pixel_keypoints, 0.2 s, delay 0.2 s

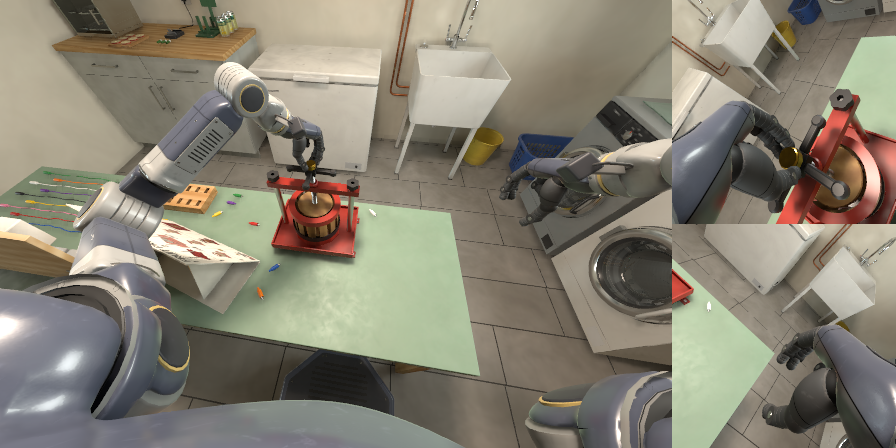R 357 -35 440, 0 59 81, -2 -81 59, 51, tips 15 14 125, 23 80 126, 7 80 126, -10 40 66, -22 39 60. L -68 -160 585, 0 59 81, -68 59 -43, 17, tips 16 -30 124, 23 -64 125, 5 -60 125, -10 -41 57, -21 -40 52. Base. Camera 1470, 0 -58 -81

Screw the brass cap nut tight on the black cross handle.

R730396499690496495670452503t500500500m500500500r500500499l500500500 L468340497470409506477404490t503468485i498519493m500514494r499499499l500499499 B500500500
